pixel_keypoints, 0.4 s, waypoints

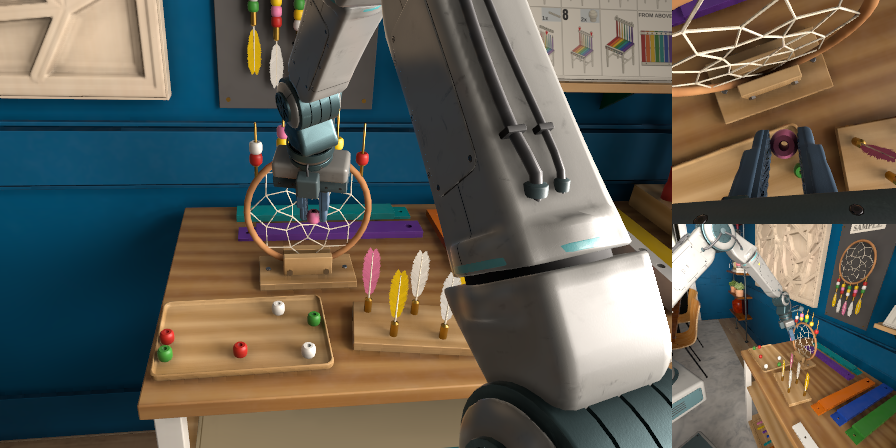R -36 -20 891, 0 66 75, 99 10 -9, 21. Base. Camera 590, 5 -88 -48

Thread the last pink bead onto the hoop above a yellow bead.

R496293467483387467501387473 B500500500
